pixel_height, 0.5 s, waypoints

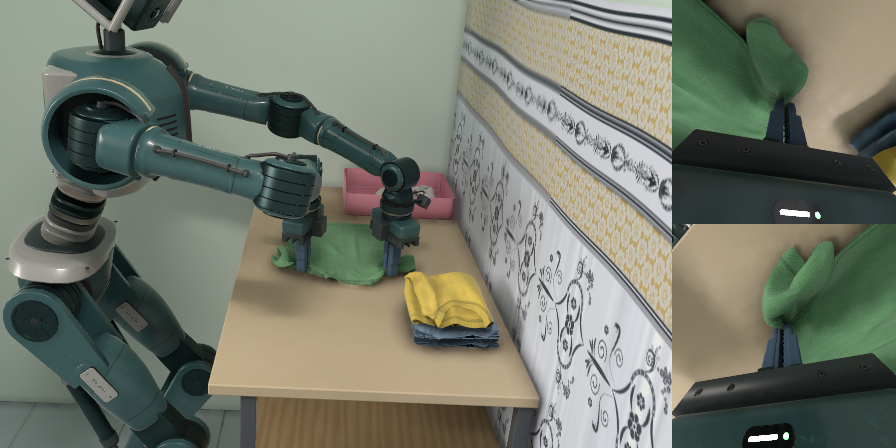R -31 626 1353, 3 100 7, 35 -8 93, 3. L 151 626 1355, 0 100 4, 50 3 -86, 4. Base. Camera 646, 2 37 93, 100 -6 0

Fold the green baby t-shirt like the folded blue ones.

R303239070505496496497 L390243070503504493502 B500500500
